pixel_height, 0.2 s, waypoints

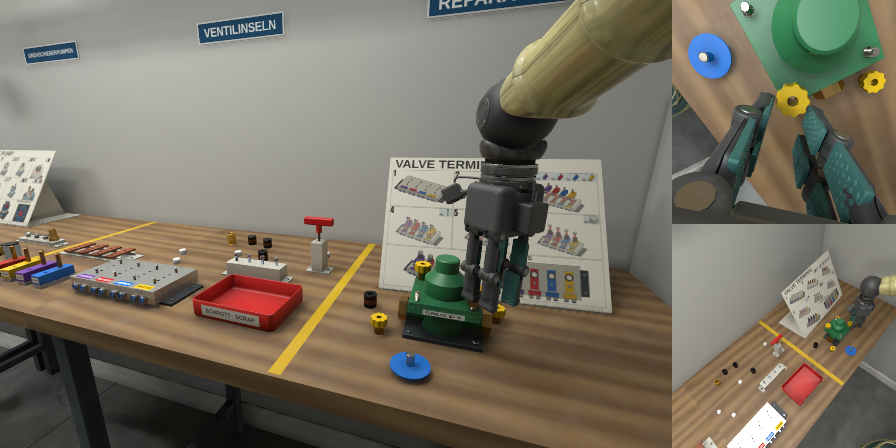R 212 209 419, -1 100 0, 90 1 44, 30. Base. Camera 321, 0 26 96, 100 1 0

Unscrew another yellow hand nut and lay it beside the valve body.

R480286112500500500500 B500500500
